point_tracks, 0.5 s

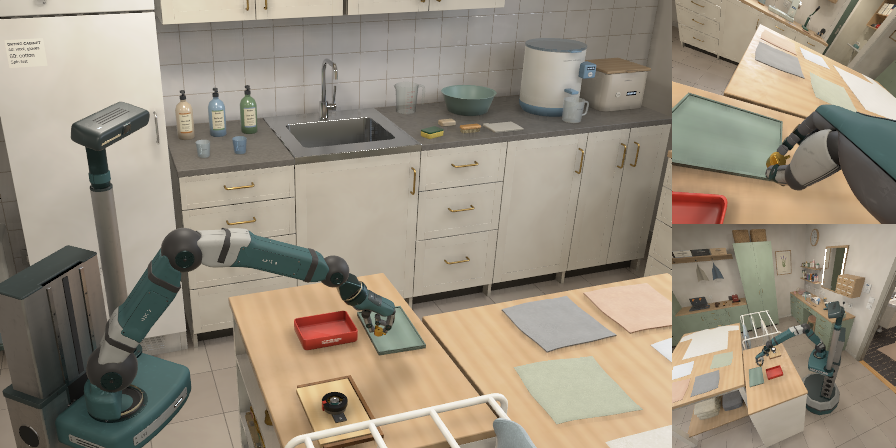R 109 268 1871, 1 76 64, 100 6 -8, 8, tips 15 30 125, 15 64 126, 7 44 66. Base. Camera 1104, 0 -91 -42
0: (379.2, 294.6, 1.793)
1: (372.1, 327.0, 1.872)
2: (383.1, 327.8, 1.869)
3: (0.015, 0.030, 0.125)
4: (0.015, 0.064, 0.126)
5: (0.007, 0.044, 0.066)
base: (0.000, 0.000, 0.000)

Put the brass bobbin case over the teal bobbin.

0: (355.6, 313.8, 1.678)
1: (356.1, 343.6, 1.765)
2: (363.9, 345.4, 1.759)
3: (0.016, 0.040, 0.123)
4: (0.017, 0.055, 0.124)
5: (0.007, 0.045, 0.063)
